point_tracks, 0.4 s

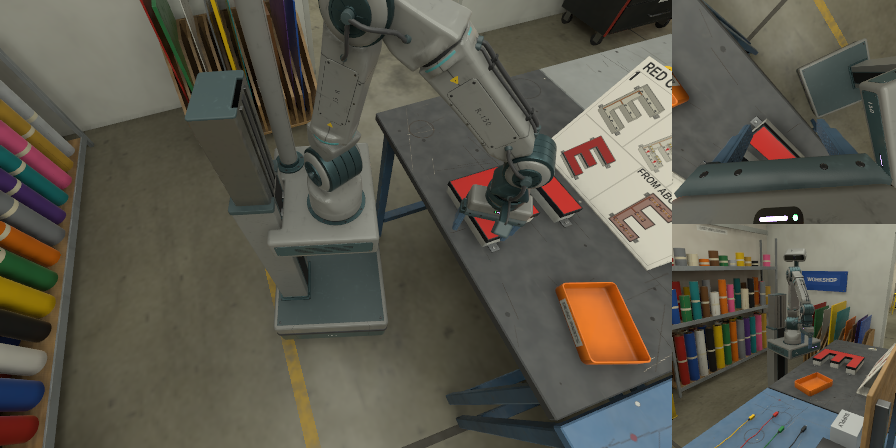R 321 12 697, 4 50 86, -96 -23 18, 92. Base. Camera 749, -5 -50 -86
0: (501.4, 197.4, 0.594)
1: (505.6, 234.3, 0.687)
2: (453.3, 222.6, 0.708)
base: (0.000, 0.000, 0.000)

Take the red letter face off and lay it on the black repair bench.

0: (524.6, 168.1, 0.637)
1: (523.9, 201.2, 0.738)
2: (476.6, 201.1, 0.744)
base: (0.000, 0.000, -0.001)
